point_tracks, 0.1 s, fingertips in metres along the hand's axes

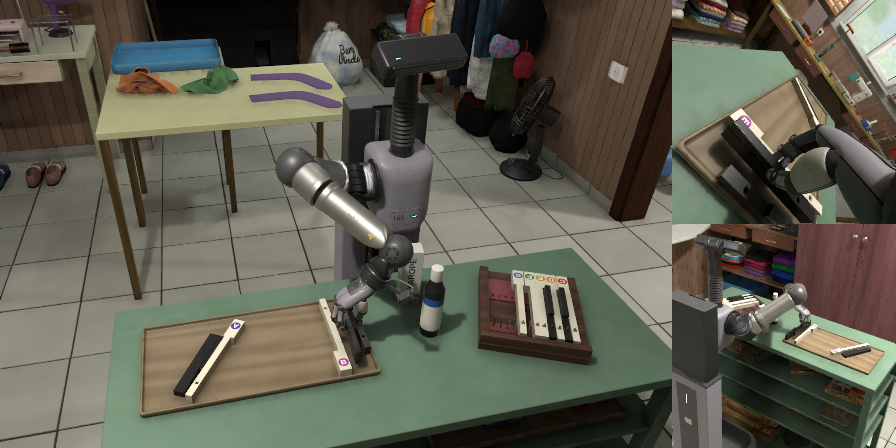R 31 221 1268, -1 83 55, -97 12 -20, 8, tips 13 29 104, 19 50 105, 5 50 105, -9 34 51. Base. Camera 945, 2 -83 -55
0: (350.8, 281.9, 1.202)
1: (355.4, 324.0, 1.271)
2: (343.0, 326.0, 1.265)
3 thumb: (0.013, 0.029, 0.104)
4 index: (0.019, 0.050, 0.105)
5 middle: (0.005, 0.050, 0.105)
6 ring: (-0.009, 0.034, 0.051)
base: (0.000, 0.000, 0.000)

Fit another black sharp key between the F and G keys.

0: (351.4, 268.1, 1.183)
1: (354.4, 311.8, 1.251)
2: (345.3, 313.3, 1.247)
3 thumb: (0.015, 0.045, 0.099)
4 index: (0.018, 0.042, 0.102)
5 middle: (0.005, 0.043, 0.102)
6 ring: (-0.009, 0.035, 0.049)
